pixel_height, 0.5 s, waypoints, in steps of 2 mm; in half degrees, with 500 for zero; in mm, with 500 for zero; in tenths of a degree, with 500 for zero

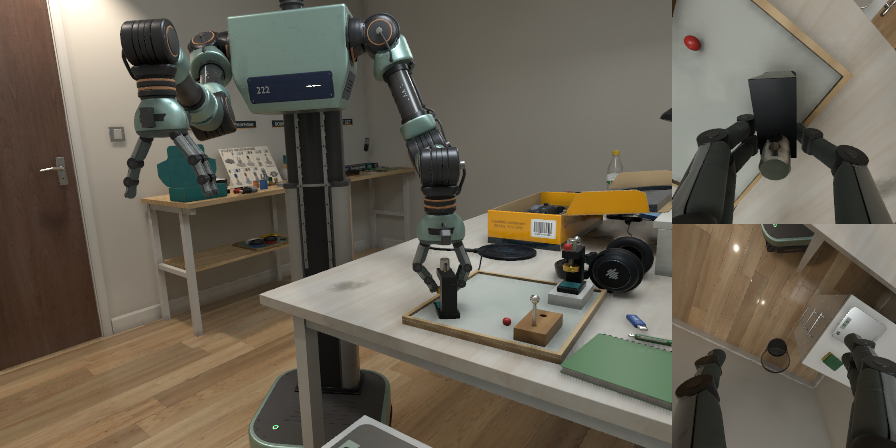R -287 71 768, 0 100 0, 98 0 -18, 126, tips 0 -75 146, 12 74 147, -12 74 147. L 193 300 858, 2 100 4, -99 2 15, 19, tips 0 17 145, 12 -20 146, -12 -18 147. Base. Camera 1108, -1 19 98, 100 6 0

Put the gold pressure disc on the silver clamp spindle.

R169187519500500500500 L442282407501505499485t500489496i500509498m500511497 B500500500
